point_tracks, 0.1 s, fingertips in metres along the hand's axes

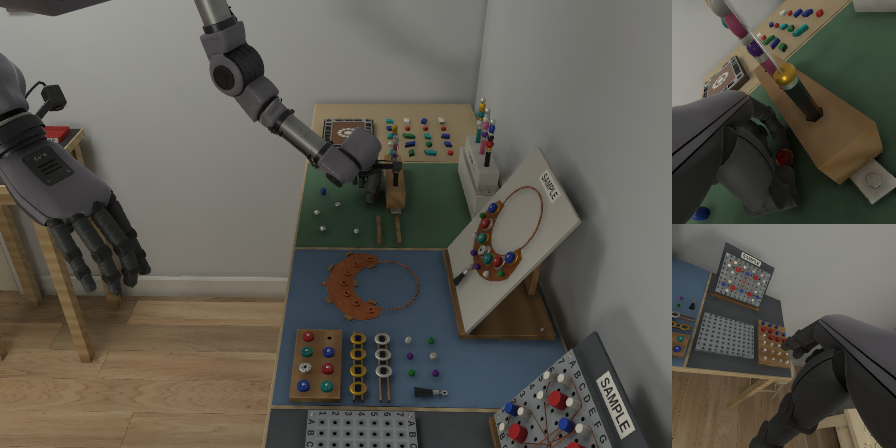R -270 35 684, 1 83 55, 87 26 -42, 96, tips 15 -12 123, 26 105 124, 5 106 125, -16 106 122, -40 102 103. L 91 -65 1505, 3 81 58, -16 58 -80, 8, tips 15 -29 109, 22 -60 110, 5 -43 74, -11 -40 66, -27 -37 59. Base. Camera 777, -1 -83 -55
0: (69.4, 159.4, 0.618)
1: (61.6, 239.9, 0.708)
2: (133.9, 269.1, 0.660)
3 thumb: (0.015, -0.012, 0.123)
4 index: (0.026, 0.105, 0.124)
5 middle: (0.005, 0.106, 0.125)
6 ring: (-0.016, 0.106, 0.122)
7 little: (-0.040, 0.102, 0.103)
10: (371.9, 154.4, 1.436)
11: (370.9, 199.9, 1.494)
12: (372.1, 193.8, 1.517)
13 thumb: (0.015, -0.029, 0.109)
14 index: (0.022, -0.060, 0.110)
15 middle: (0.005, -0.043, 0.074)
16 ring: (-0.011, -0.040, 0.066)
17 little: (-0.027, -0.037, 0.059)
base: (0.000, 0.000, 0.000)

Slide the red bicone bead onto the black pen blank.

10: (371.9, 154.1, 1.435)
11: (370.9, 199.2, 1.495)
12: (372.0, 193.9, 1.515)
13 thumb: (0.016, -0.032, 0.107)
14 index: (0.022, -0.058, 0.108)
15 middle: (0.005, -0.043, 0.071)
16 ring: (-0.011, -0.040, 0.063)
17 little: (-0.027, -0.037, 0.056)
